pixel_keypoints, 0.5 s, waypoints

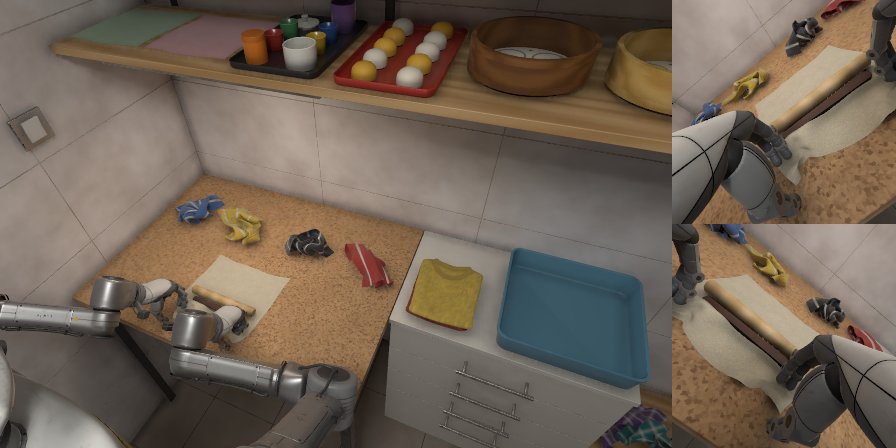R -284 307 1124, 5 74 68, 37 -64 67, 44, tips 14 20 134, 26 81 135, 7 80 135, -11 43 71. L -472 254 1194, 4 73 68, -46 62 -64, 44, tips 14 -20 134, 26 -80 135, 7 -81 136, -11 -44 71. Base. Camera 1806, -5 -72 -69

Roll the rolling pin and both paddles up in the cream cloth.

R386629502391679505402655500t500500500i500500500m500500500r500500499 L325592504330644501347616506t500500500i499500500m500500500r500500500 B500500500
